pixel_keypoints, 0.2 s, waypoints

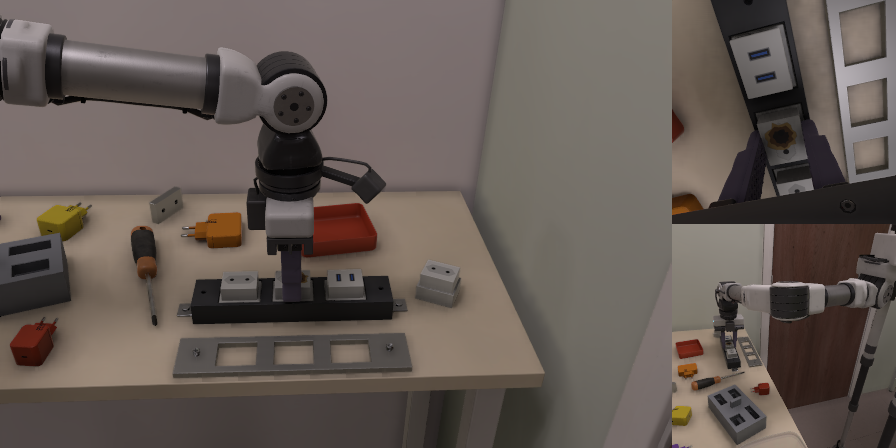R -50 64 713, -2 85 53, 5 53 -84, 32. Base. Camera 474, 2 -85 -53

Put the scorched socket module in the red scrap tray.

R452418483455551466455566503 B500500500
